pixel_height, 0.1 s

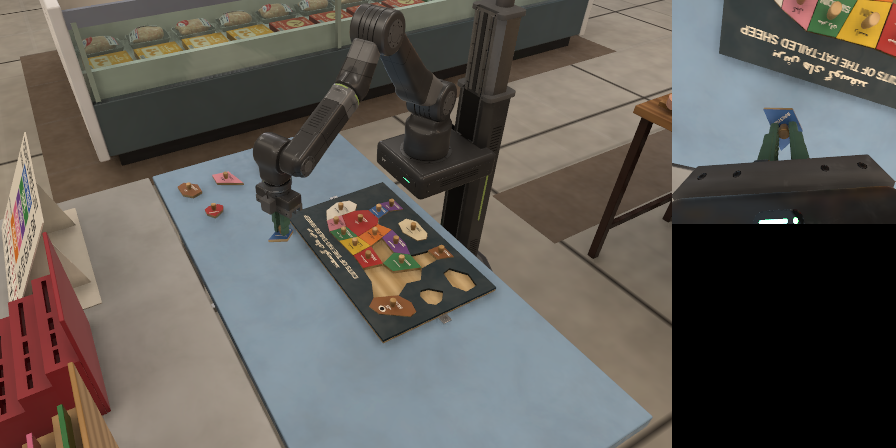R -146 857 1019, 0 100 1, 77 1 -64, 13. Base. Camera 945, -1 64 77, 100 1 0

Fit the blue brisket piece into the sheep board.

R301231088500518500487 B500500500
